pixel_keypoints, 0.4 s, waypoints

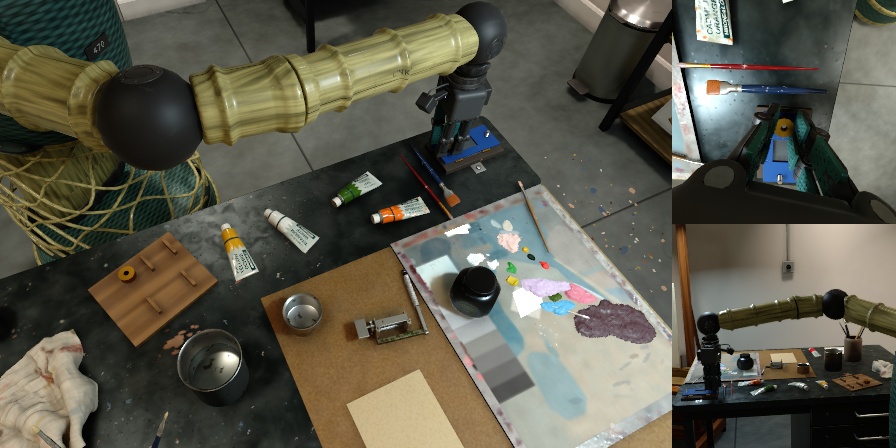R 207 -155 931, -1 55 83, -21 -82 54, 22. Base. Camera 1430, 1 -56 -83

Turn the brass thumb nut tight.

R623301501604383504613367496 B500500500
